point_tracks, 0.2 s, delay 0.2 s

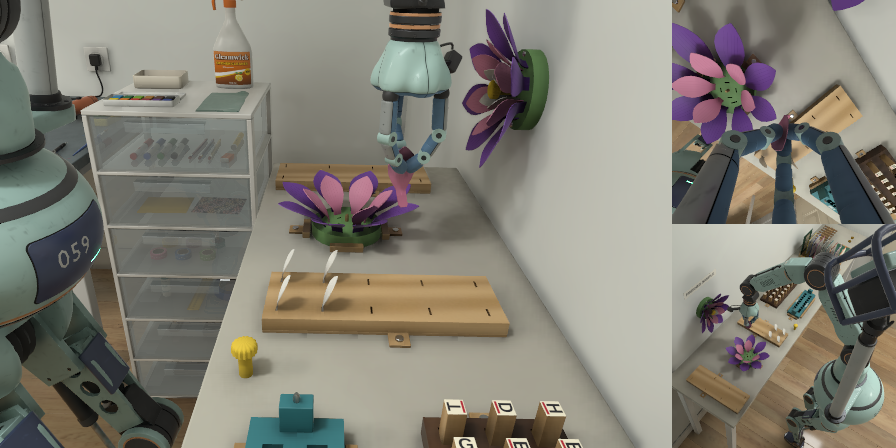R 88 -81 647, -1 90 44, 29 42 -86, 1, tips 0 -10 146, 7 4 147, -6 4 146. Base. Camera 365, 3 -90 -44
0: (410.7, 63.8, 0.595)
1: (400.2, 157.6, 0.656)
2: (406.7, 162.7, 0.638)
3: (0.000, -0.010, 0.146)
4: (0.007, 0.004, 0.147)
5: (-0.006, 0.004, 0.146)
base: (0.000, 0.000, 0.000)

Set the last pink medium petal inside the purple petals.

0: (359.9, 59.2, 0.657)
1: (358.5, 145.6, 0.718)
2: (354.3, 149.5, 0.701)
3: (0.000, -0.008, 0.145)
4: (0.004, 0.002, 0.145)
5: (-0.004, 0.002, 0.145)
